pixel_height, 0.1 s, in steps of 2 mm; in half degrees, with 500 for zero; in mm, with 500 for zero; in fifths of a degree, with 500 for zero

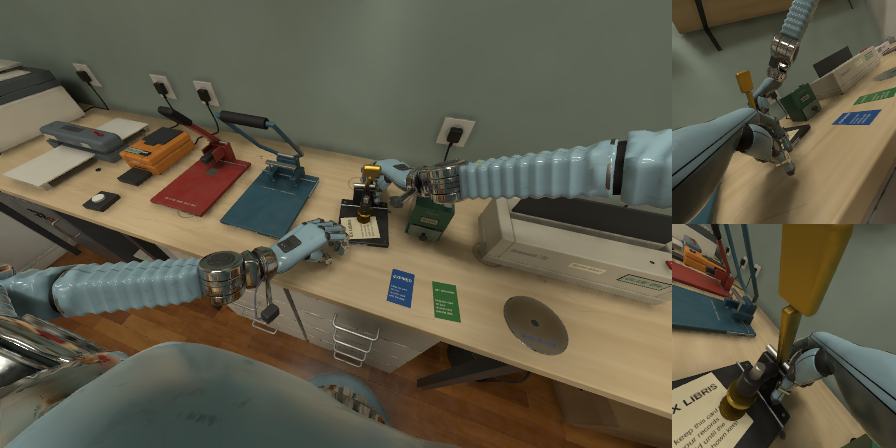R 106 433 471, -15 99 4, -38 -10 92, 35, tips 17 63 127, 25 120 128, 7 110 128, -11 107 122, -28 109 106. L -8 464 284, 34 93 11, -67 32 -66, 20, tips 16 -71 127, 25 -107 127, 6 -107 127, -11 -109 122, -27 -111 106. Head 19 51. Camera 1361, 0 77 63, 100 0 0

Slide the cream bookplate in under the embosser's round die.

R372192464499499500485t498508499i500492500m500493499r500500500l500500500 L325258447497515511501t500501500i500500500m500500500r500500500l500500500
